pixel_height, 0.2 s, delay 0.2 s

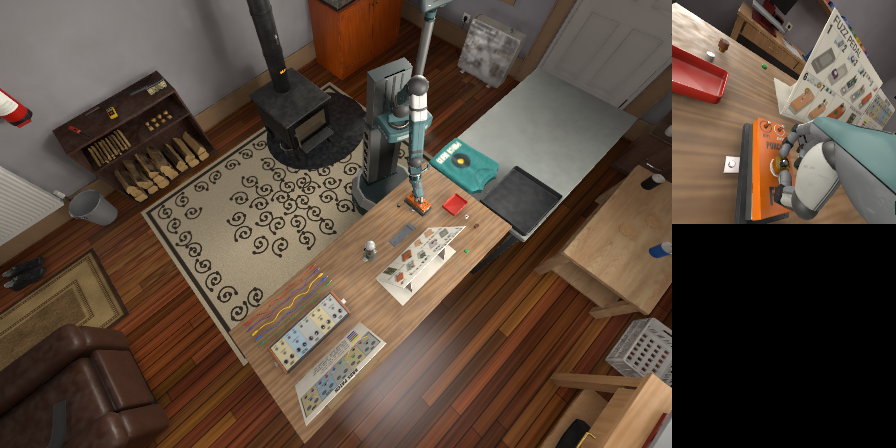R 348 1497 842, 0 100 -1, 11 -1 -99, 5, tips 11 34 106, 24 65 109, 6 44 69. Base. Camera 1551, -7 90 42, 100 7 0

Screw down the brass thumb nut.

R415198053500500500495t507499499i494497498m500500499 B500500500
